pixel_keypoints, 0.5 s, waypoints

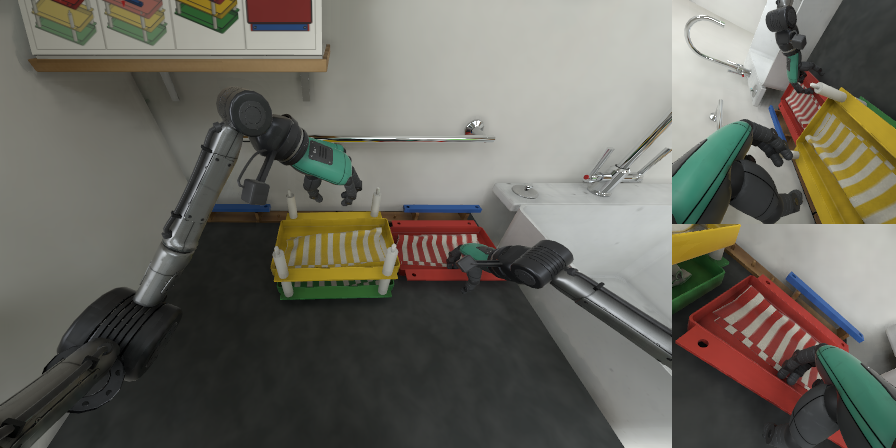R 309 132 571, -1 72 69, 0 -69 72, 54, tips 15 12 124, 24 82 126, 6 82 125, -10 40 66, -22 39 59. L -8 -53 454, 1 37 93, -100 0 1, 36, tips 15 -21 124, 24 -72 125, 6 -72 125, -10 -40 66, -21 -39 60. Base. Head 0 33. Camera 511, 0 -73 -69

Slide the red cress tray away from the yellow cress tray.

R644536484629602486617564487t500501500i500499500m500499500r500500500l500500500 L493402501480459501511459501t500500500i500501500m500500500r500500499l500500500 B500500500
